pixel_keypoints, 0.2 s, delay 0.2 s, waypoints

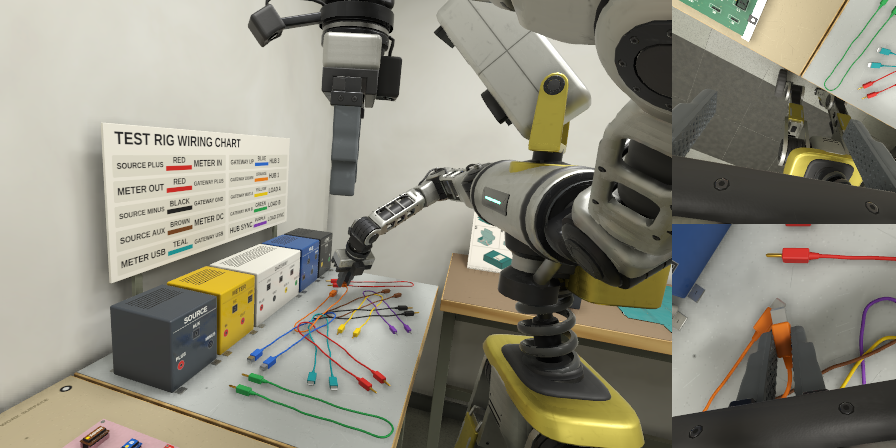R 23 173 1161, -27 74 61, 90 -3 44, 14. L 10 -48 391, -6 98 20, 7 -20 98, 110. Base. Camera 453, 6 -98 -20

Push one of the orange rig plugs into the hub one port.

R521532520499577500503575502 L517239500 B500500500
